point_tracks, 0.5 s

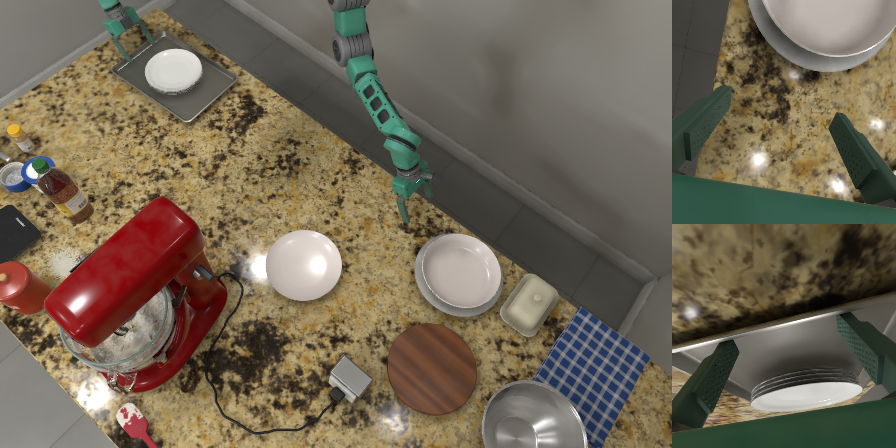R -726 -645 1878, 30 64 71, 60 -70 39, 104. L 241 -53 1503, 28 66 70, -65 66 -37, 104. Base. Camera 1439, 5 -45 -89
0: (119.6, 18.5, 1.793)
1: (126.2, 58.2, 1.854)
2: (151.2, 39.2, 1.902)
10: (409.4, 175.5, 1.420)
11: (404.0, 218.8, 1.480)
12: (428.6, 191.5, 1.526)
base: (0.000, 0.000, 0.000)

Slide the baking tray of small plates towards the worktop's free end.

0: (106.9, 6.4, 1.815)
1: (112.5, 45.9, 1.878)
2: (138.7, 28.1, 1.924)
10: (409.5, 175.4, 1.420)
11: (404.1, 218.7, 1.480)
12: (428.7, 191.4, 1.526)
